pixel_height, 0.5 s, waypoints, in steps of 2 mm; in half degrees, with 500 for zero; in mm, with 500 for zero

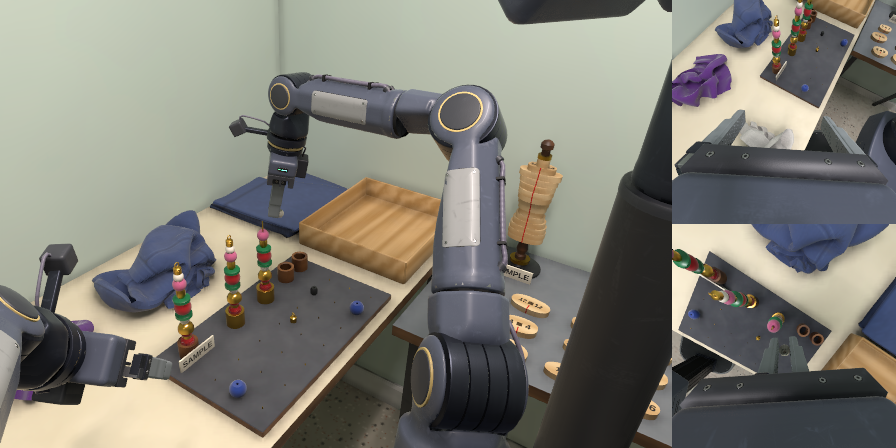R -102 490 888, -18 98 -1, -7 -1 100, 15. L -244 461 452, 9 76 65, 99 0 -14, 110. Camera 1489, 2 51 86, 100 -3 0

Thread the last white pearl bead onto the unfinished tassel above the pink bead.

R267208503499495499495 L112363514
